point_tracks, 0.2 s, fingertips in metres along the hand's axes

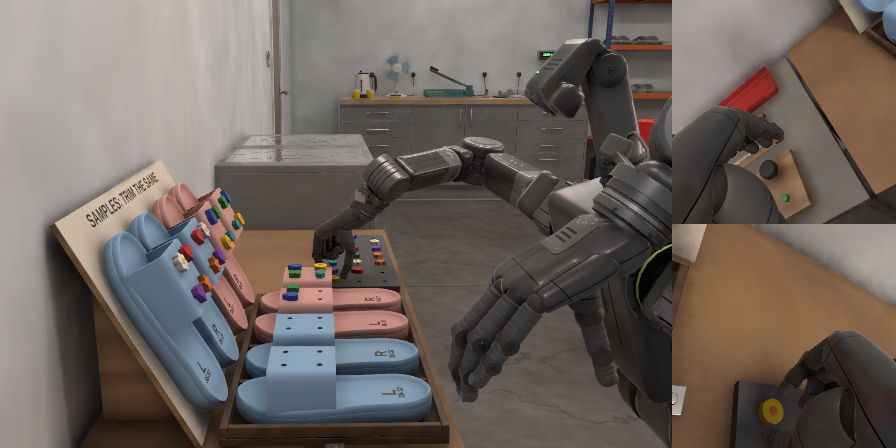R -5 96 1333, 0 97 24, -92 -9 39, 15, tips 15 26 124, 15 68 125, 7 43 74, -10 40 66, -22 39 60. L 162 122 538, 0 97 24, 100 -1 2, 96, tips 15 12 123, 21 -106 124, 4 -106 125, -13 -107 122, -28 -104 102. Base. Camera 432, 0 -97 -24
0: (332.4, 212.5, 1.304)
1: (340.6, 271.5, 1.326)
2: (324.7, 269.4, 1.339)
3 thumb: (0.015, 0.026, 0.124)
4 index: (0.015, 0.068, 0.125)
5 middle: (0.007, 0.043, 0.074)
6 ring: (-0.010, 0.040, 0.066)
7 little: (-0.022, 0.039, 0.060)
10: (545.2, 229.8, 0.509)
11: (604.7, 371.5, 0.539)
12: (463.3, 372.9, 0.537)
13 thumb: (0.015, 0.012, 0.123)
14 index: (0.021, -0.106, 0.124)
15 middle: (0.004, -0.106, 0.125)
16 ring: (-0.013, -0.107, 0.122)
17 little: (-0.028, -0.104, 0.102)
base: (0.000, 0.000, 0.000)

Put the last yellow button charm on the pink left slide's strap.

0: (332.5, 216.5, 1.306)
1: (340.7, 275.4, 1.328)
2: (324.7, 273.2, 1.341)
3 thumb: (0.015, 0.025, 0.124)
6 ring: (-0.010, 0.041, 0.066)
7 little: (-0.021, 0.039, 0.060)
10: (545.0, 229.9, 0.509)
11: (604.6, 371.5, 0.539)
12: (463.2, 373.1, 0.537)
